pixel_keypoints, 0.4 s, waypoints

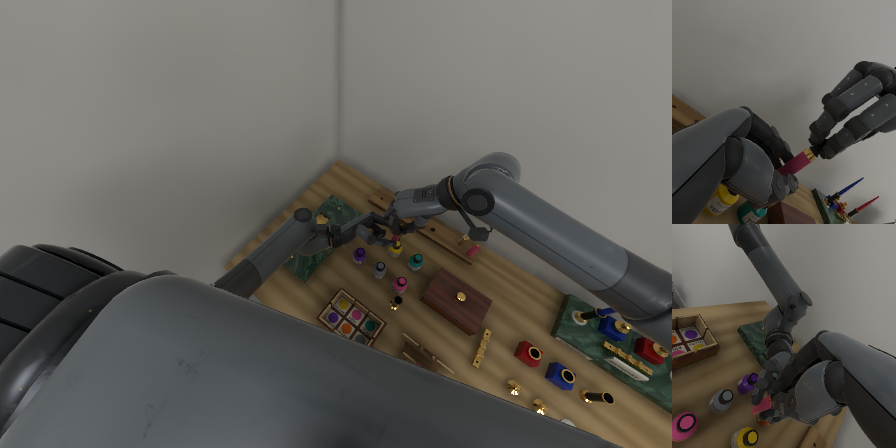R 152 12 600, 0 50 86, -97 -22 13, 0, tips 17 39 124, 24 54 124, 6 57 125, -14 43 56. L 145 37 655, 86 44 -24, -50 76 -42, 9, tips 16 -34 123, 25 -60 124, 6 -59 124, -13 -42 56. Base. Head 20 60. Camera 729, 0 -50 -87

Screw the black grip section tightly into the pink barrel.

R577462502567511499559505503t501515495i500495498m500487493r500499500 L515488500554524503557515498t503480492i499510496m500508496r500500500 B500500500 E499500
